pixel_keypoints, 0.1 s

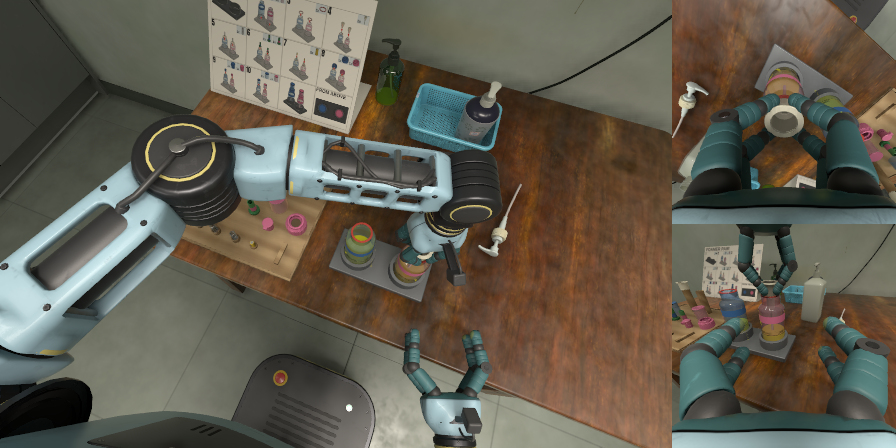R 176 193 550, 3 -88 48, 100 3 0, 81, tips 18 -49 131, 19 49 131, -19 49 131, -19 -49 131. L 152 45 587, -1 39 92, -99 13 -6, 8, tips 19 12 130, 19 -12 130, -19 -12 130, -19 12 130. Base. Camera 711, 1 -41 -91

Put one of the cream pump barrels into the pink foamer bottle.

R614797500t500500500i500500500m500500500r500500500 L603493506578537504589535503t500497499i500507498m500505498r500494498 B500500500
